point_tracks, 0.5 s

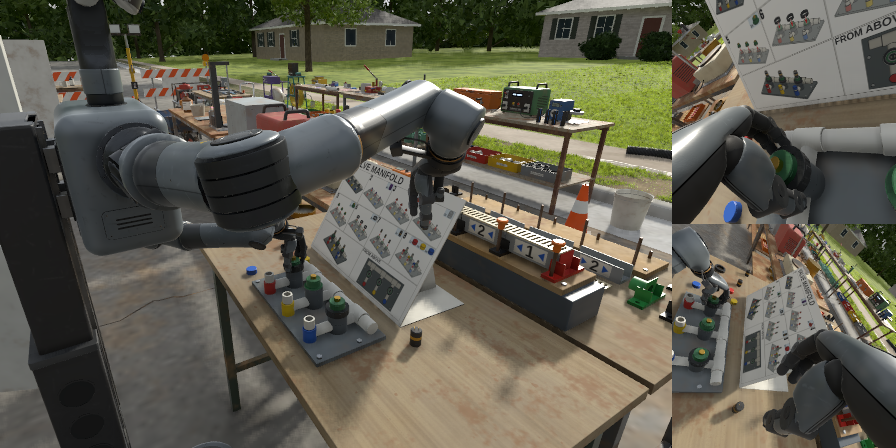R 165 -18 800, 0 92 39, 1 -39 92, 46, tips 17 16 124, 26 78 125, 6 78 125, -13 40 67. L -123 114 1219, 0 92 38, -35 36 -87, 56, tips 17 -10 124, 27 -82 125, 6 -83 125, -13 -40 66. Base. Camera 665, 0 -92 -39
0: (426.0, 152.2, 0.753)
1: (423.9, 220.4, 0.769)
2: (417.7, 207.8, 0.830)
3: (0.017, 0.016, 0.124)
4: (0.026, 0.078, 0.125)
5: (0.006, 0.078, 0.125)
6: (-0.013, 0.040, 0.067)
10: (291.5, 224.1, 1.173)
11: (287.4, 267.7, 1.186)
12: (298.7, 256.3, 1.251)
13: (0.017, -0.010, 0.124)
14: (0.027, -0.082, 0.125)
15: (0.006, -0.083, 0.125)
16: (-0.013, -0.040, 0.066)
base: (0.000, 0.000, 0.000)

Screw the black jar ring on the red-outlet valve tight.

0: (425.9, 152.1, 0.753)
1: (423.8, 220.3, 0.769)
2: (417.6, 207.8, 0.830)
4: (0.027, 0.078, 0.125)
6: (-0.013, 0.040, 0.066)
10: (290.5, 224.1, 1.171)
11: (283.2, 263.9, 1.206)
12: (301.0, 259.7, 1.230)
13: (0.019, -0.037, 0.120)
14: (0.026, -0.067, 0.123)
15: (0.006, -0.067, 0.122)
16: (-0.013, -0.040, 0.062)
